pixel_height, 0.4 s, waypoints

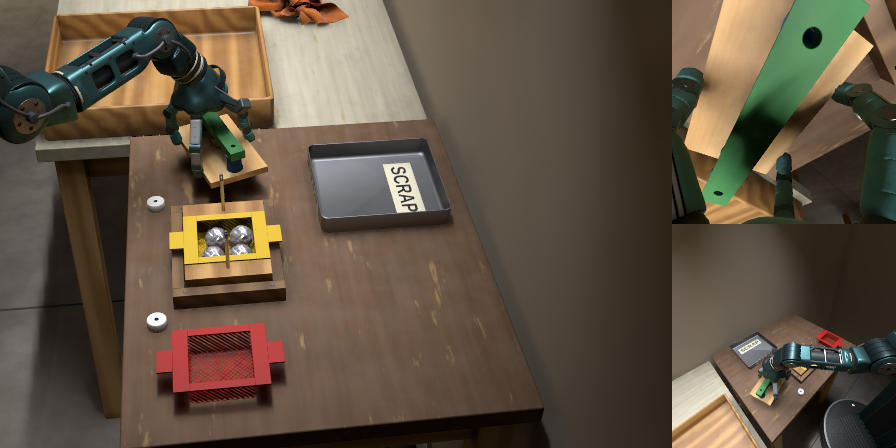R -207 997 1392, 0 100 0, -89 0 -46, 118, tips 0 -86 150, 51 29 154, -50 29 153. Base. Camera 1061, 1 64 77, 100 -2 0

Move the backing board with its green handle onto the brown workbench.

R204164025500499500485t500528506i492487499m510486499
